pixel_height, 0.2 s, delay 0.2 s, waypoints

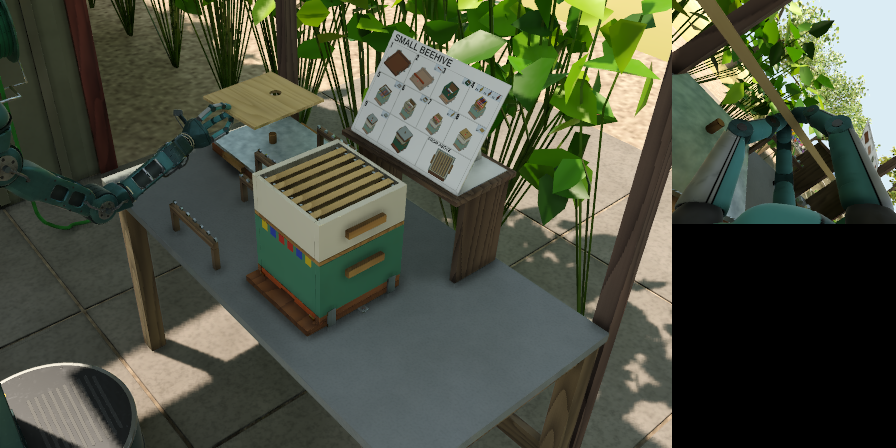R -313 1150 2053, 76 -28 59, 43 -48 -77, 3, tips 0 -4 151, 16 9 153, -6 3 151. Base. Camera 1360, 1 61 80, 100 -1 0

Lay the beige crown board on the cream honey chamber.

R228113231496503505538t500530476i460477464m535480463 B500500500
